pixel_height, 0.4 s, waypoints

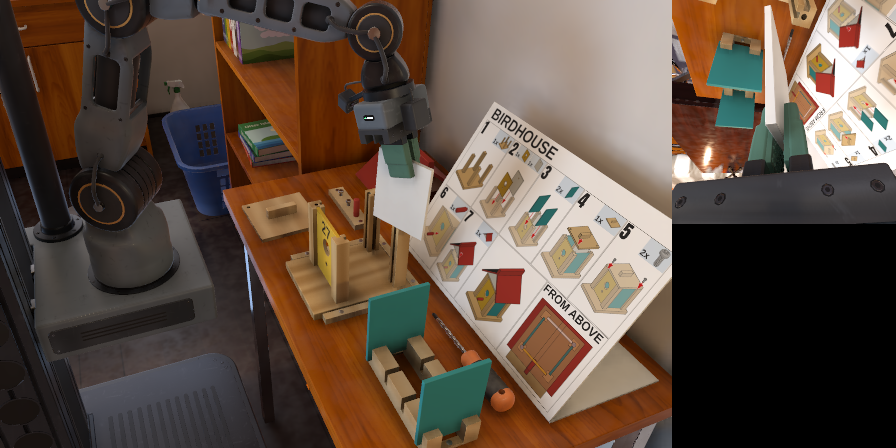R 97 418 730, 24 94 -22, 68 1 74, 5. Base. Camera 678, 0 58 82, 100 0 0

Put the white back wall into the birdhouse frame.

R390145249502551501495 B500500500
